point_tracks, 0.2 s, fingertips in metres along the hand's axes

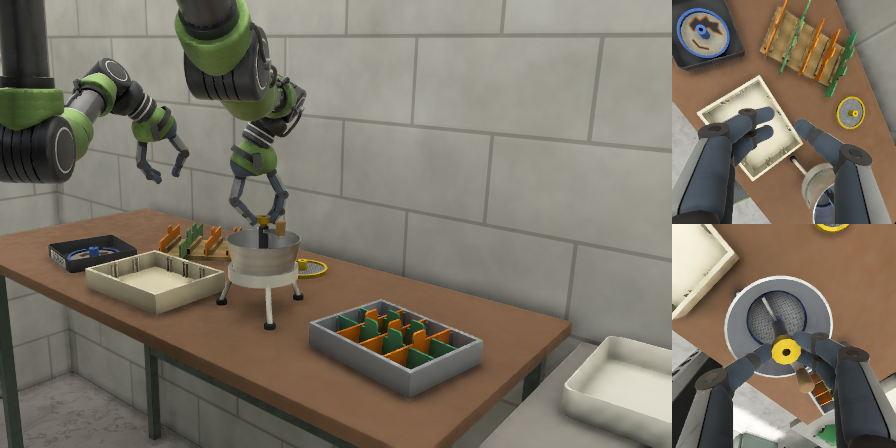R -147 -15 1242, 11 95 28, 94 -19 28, 20, tips 0 -19 144, 12 17 146, -12 19 146. L -375 -114 1380, 5 80 59, 95 -22 21, 22, tips 0 20 145, 12 -19 147, -12 -19 147. Base. Camera 497, 3 -97 -25
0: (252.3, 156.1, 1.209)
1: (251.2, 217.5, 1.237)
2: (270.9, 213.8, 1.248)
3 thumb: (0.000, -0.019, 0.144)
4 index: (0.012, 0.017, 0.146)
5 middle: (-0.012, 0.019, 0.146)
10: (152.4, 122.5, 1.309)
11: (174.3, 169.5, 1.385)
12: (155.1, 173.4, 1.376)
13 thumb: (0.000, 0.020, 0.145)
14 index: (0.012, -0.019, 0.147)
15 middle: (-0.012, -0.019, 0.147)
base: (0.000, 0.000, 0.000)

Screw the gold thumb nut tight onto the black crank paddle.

0: (252.9, 155.2, 1.219)
1: (254.6, 215.6, 1.248)
2: (266.2, 215.1, 1.241)
3 thumb: (0.000, 0.002, 0.135)
4 index: (0.012, 0.000, 0.140)
5 middle: (-0.012, -0.001, 0.138)
10: (152.3, 122.4, 1.309)
11: (174.2, 169.5, 1.385)
12: (155.0, 173.3, 1.376)
